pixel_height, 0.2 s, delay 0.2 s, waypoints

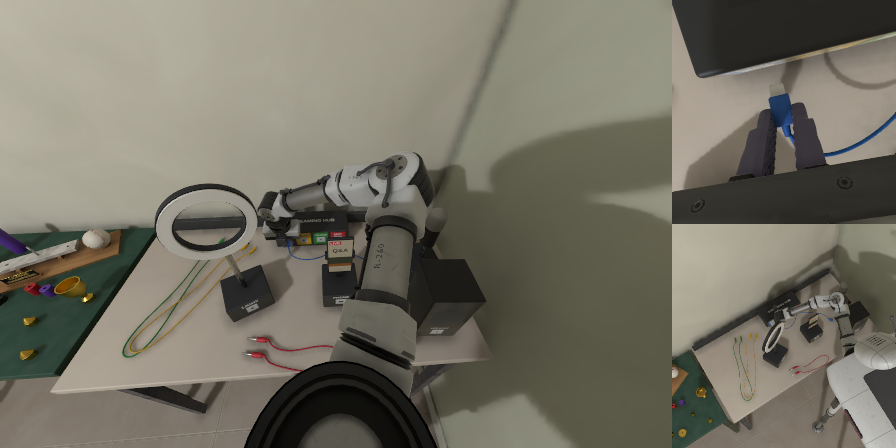R -170 606 524, 0 97 25, 100 -2 6, 16. Base. Camera 682, 0 70 72, 100 0 0

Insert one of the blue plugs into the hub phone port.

R284245052500498500491 B501499500
